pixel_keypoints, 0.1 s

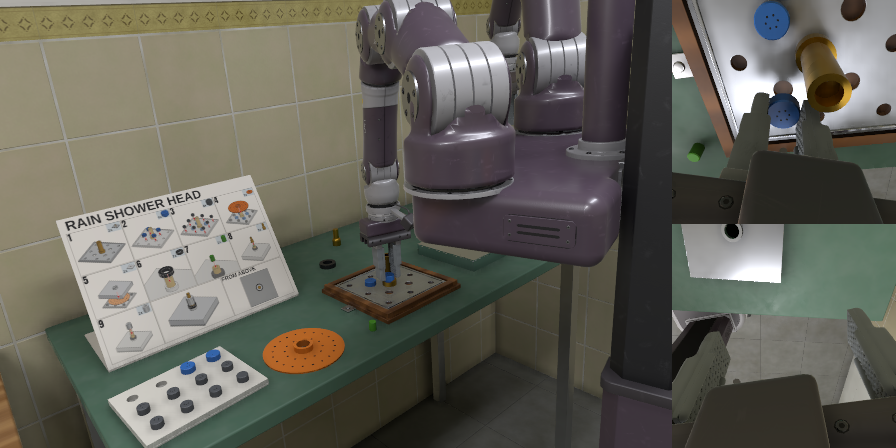R 404 -244 1263, 9 95 31, 61 -30 74, 94. L 110 102 1109, 10 95 30, 94 -19 30, 24. Base. Camera 510, -10 -95 -31

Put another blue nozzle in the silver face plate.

R665272500655354500673343500 L546495501555572498547576504 B500500500
